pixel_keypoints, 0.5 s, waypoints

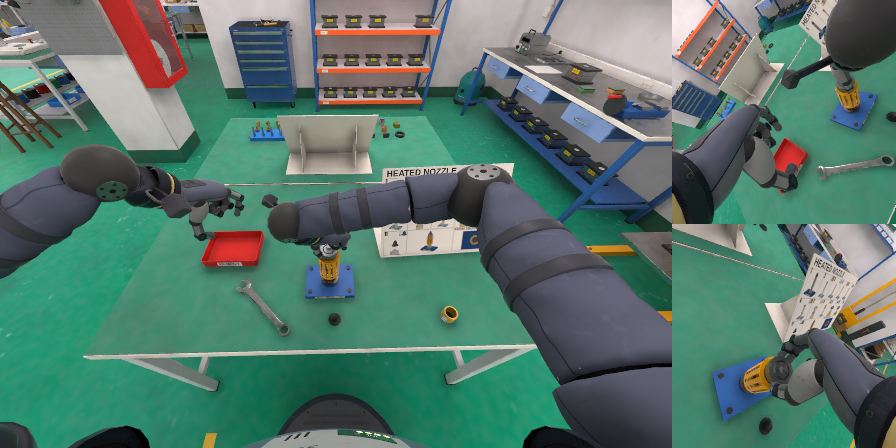R -20 66 623, 0 67 74, 72 -51 46, 40, tips 15 19 124, 24 74 125, 5 74 124, -10 41 57, -21 40 52. L -238 3 507, 0 67 75, -49 65 -58, 38, tips 15 -10 114, 15 -83 115, 7 -44 74, -10 -40 66, -21 -39 60. Base. Head 0 48. Camera 687, 0 -67 -74

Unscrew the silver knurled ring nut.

R490489501493545499490525502t503531491i499485497m500487496r500501499l500500499 L367434502378516497400487505t500500500i500500500m500500500r500500499l499500499 B500500500
